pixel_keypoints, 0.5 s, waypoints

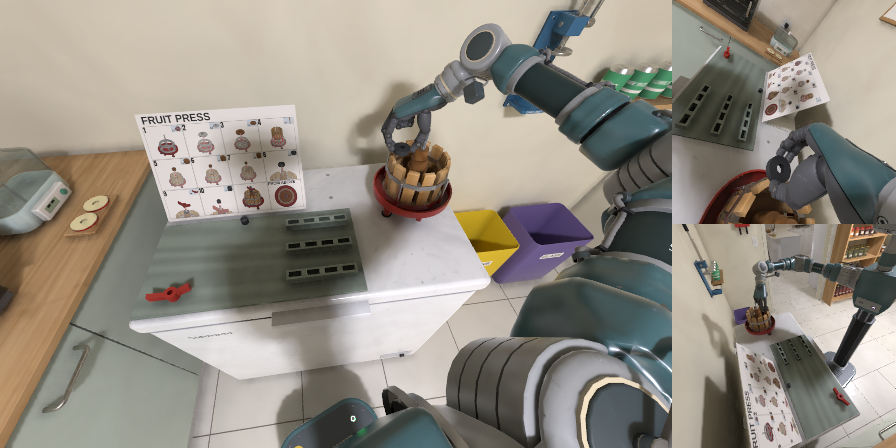R 158 -187 604, -1 63 78, -97 -20 14, 32, tips 15 22 124, 24 70 125, 6 69 125, -10 42 56, -22 41 51. Base. Camera 597, 0 -63 -77

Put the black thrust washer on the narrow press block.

R612258512602343510586339509t502521495i498488497m500490497r499500500l501499501 B500500500
